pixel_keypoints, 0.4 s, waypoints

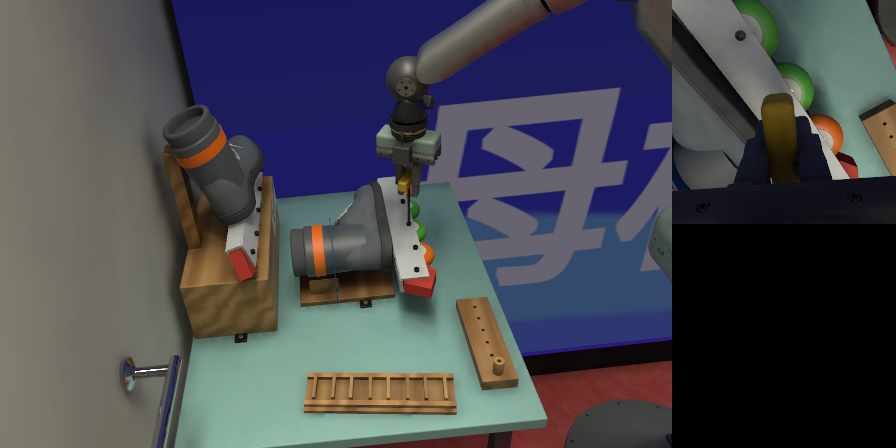R 141 -68 1161, 7 81 59, 91 19 -37, 17. Base. Camera 833, -7 -81 -58

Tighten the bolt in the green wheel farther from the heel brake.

R571352492566435490576436496 B501500500
